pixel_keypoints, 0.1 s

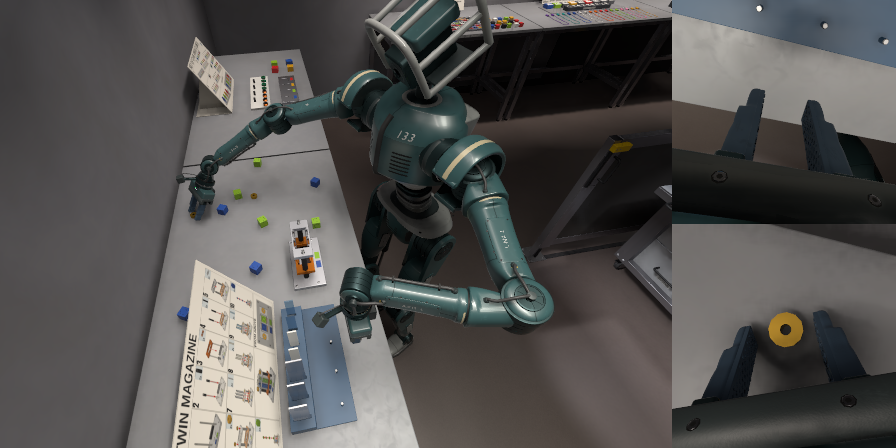R -546 -41 1264, -43 83 36, -65 -56 52, 48. L 45 263 803, 1 67 74, -19 -73 66, 32. Base. Camera 919, -1 -67 -74

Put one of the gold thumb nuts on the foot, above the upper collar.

R367442501363490501355476501 L519623500 B500500500
